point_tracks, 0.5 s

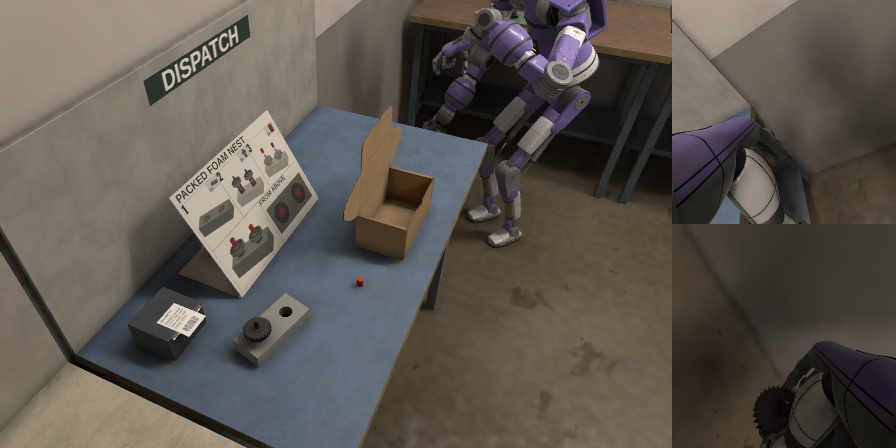R 491 -432 2594, 41 37 83, -87 -11 48, 38, tips 15 9 125, 15 78 125, 6 45 63, -10 43 56. L 414 -552 1863, 6 72 69, 98 11 -19, 75, tips 15 -2 124, 24 -91 126, 6 -92 125, -10 -40 66. Base. Camera 1840, 0 -74 -67
0: (426.5, 124.2, 2.494)
1: (438.5, 137.0, 2.580)
2: (427.4, 136.6, 2.608)
3: (0.015, 0.009, 0.125)
4: (0.015, 0.078, 0.125)
5: (0.006, 0.045, 0.063)
6: (-0.010, 0.043, 0.056)
10: (453.3, 37.6, 1.781)
11: (463.4, 70.5, 1.854)
12: (436.6, 69.3, 1.872)
13: (0.015, -0.002, 0.124)
14: (0.024, -0.091, 0.126)
15: (0.006, -0.092, 0.125)
16: (-0.010, -0.040, 0.066)
base: (0.000, 0.000, 0.000)

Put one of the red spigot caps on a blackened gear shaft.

0: (427.1, 122.1, 2.487)
1: (437.7, 134.8, 2.577)
2: (429.5, 134.6, 2.597)
3: (0.015, 0.033, 0.122)
4: (0.017, 0.055, 0.120)
5: (0.006, 0.044, 0.063)
6: (-0.010, 0.042, 0.056)
10: (453.5, 34.9, 1.774)
11: (464.0, 68.0, 1.847)
12: (437.1, 66.9, 1.866)
14: (0.024, -0.092, 0.125)
16: (-0.010, -0.041, 0.065)
